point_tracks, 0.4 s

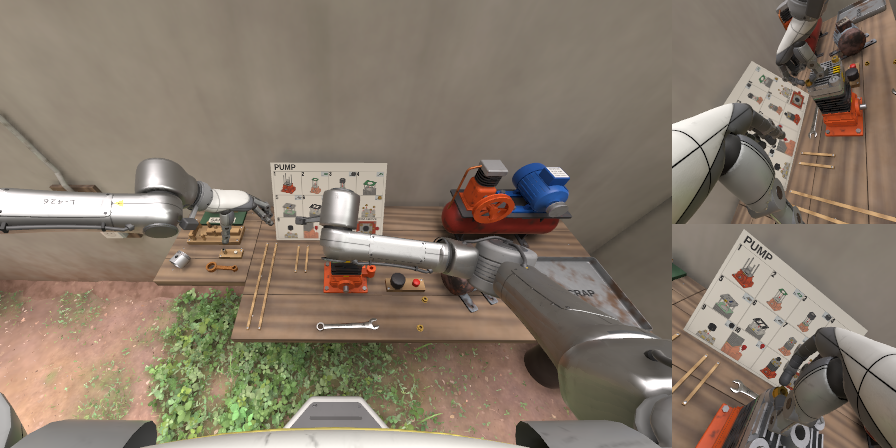R -2 24 717, 1 66 75, 4 -75 66, 5, tips 17 37 122, 21 66 124, 7 49 68, -11 46 60. L -233 17 649, 0 66 76, -79 47 -41, 104, tips 9 10 133, 25 -111 135, 7 -113 136, -11 -113 132. Base. Head 0 49. Camera 780, 0 -66 -75
0: (333.8, 201.3, 0.627)
1: (334.0, 234.3, 0.708)
2: (334.3, 227.8, 0.725)
3: (0.017, 0.037, 0.122)
4: (0.021, 0.066, 0.124)
5: (0.007, 0.049, 0.068)
6: (-0.011, 0.046, 0.060)
10: (233.2, 196.0, 0.559)
11: (224.9, 240.8, 0.624)
12: (268.2, 218.6, 0.674)
13: (0.009, 0.010, 0.133)
14: (0.025, -0.111, 0.135)
15: (0.007, -0.113, 0.136)
16: (-0.011, -0.113, 0.132)
base: (0.000, 0.000, 0.000)
head: (0.001, 0.850)

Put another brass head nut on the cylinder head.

0: (334.2, 200.6, 0.627)
1: (338.3, 233.4, 0.709)
2: (331.0, 227.4, 0.725)
3: (0.016, 0.031, 0.122)
4: (0.020, 0.071, 0.124)
5: (0.007, 0.047, 0.075)
6: (-0.011, 0.045, 0.067)
10: (233.6, 195.9, 0.558)
11: (225.3, 240.6, 0.624)
12: (268.5, 218.6, 0.674)
14: (0.025, -0.112, 0.135)
